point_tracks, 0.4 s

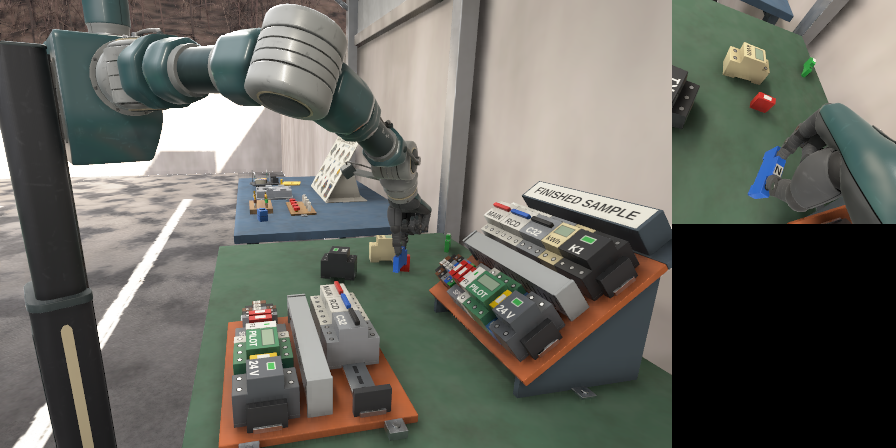R 140 47 880, 0 96 26, 46 -23 86, 10, tips 15 29 124, 15 62 125, 6 45 63, -10 43 56, -22 42 51. Base. Camera 390, 0 -96 -27
0: (402.5, 189.9, 0.848)
1: (397.8, 247.0, 0.867)
2: (402.3, 243.1, 0.893)
3: (0.015, 0.029, 0.124)
4: (0.015, 0.062, 0.125)
5: (0.006, 0.045, 0.063)
6: (-0.010, 0.043, 0.056)
7: (-0.022, 0.042, 0.051)
base: (0.000, 0.000, 0.000)

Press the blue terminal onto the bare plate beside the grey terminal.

0: (402.4, 189.9, 0.849)
1: (398.5, 246.3, 0.872)
2: (401.5, 243.6, 0.889)
3: (0.016, 0.046, 0.119)
4: (0.018, 0.045, 0.120)
6: (-0.011, 0.044, 0.055)
7: (-0.021, 0.042, 0.051)
base: (-0.029, 0.099, -0.198)
